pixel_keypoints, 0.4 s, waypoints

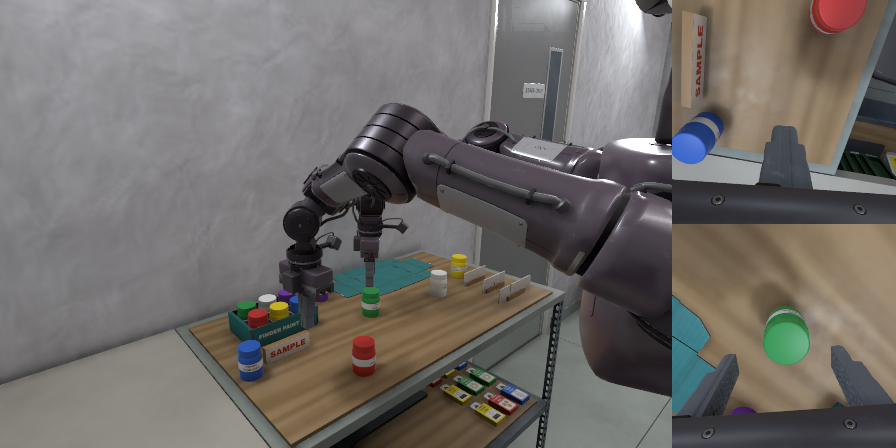R 95 144 1124, 2 97 26, -13 26 -96, 80. L -57 195 812, 2 97 26, 70 17 -69, 0. Base. Camera 553, -2 -97 -26

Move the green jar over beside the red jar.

R533535507 L468559499
